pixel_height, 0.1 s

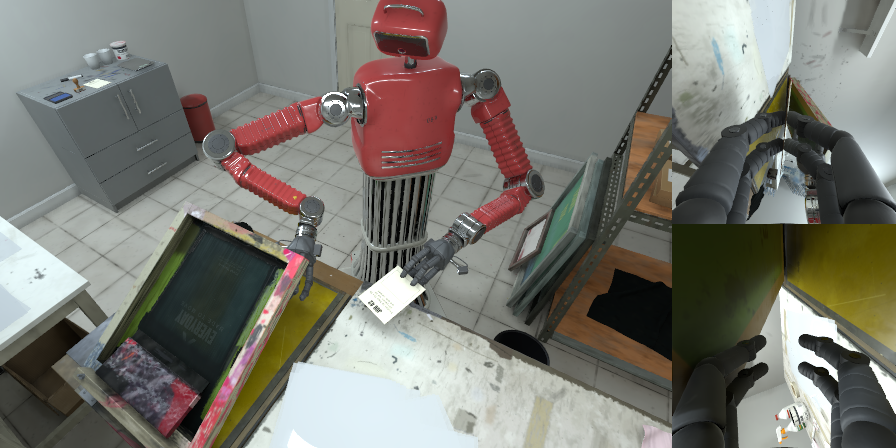R -146 777 583, -19 33 -93, 20 94 29, 35, tips 18 -27 148, 18 24 147, -18 24 147, -18 -27 147. L 164 814 641, -78 22 -58, -12 -97 -21, 0, tips 18 8 145, 18 -3 146, -18 -5 146, -18 6 146. Camera 946, -3 68 73, 100 5 0

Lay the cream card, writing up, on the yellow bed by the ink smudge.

R297294155498482495501t500500499i500500500m500500500r500503499 L400275142500504501500t500485492i500524485m500525485r500473484
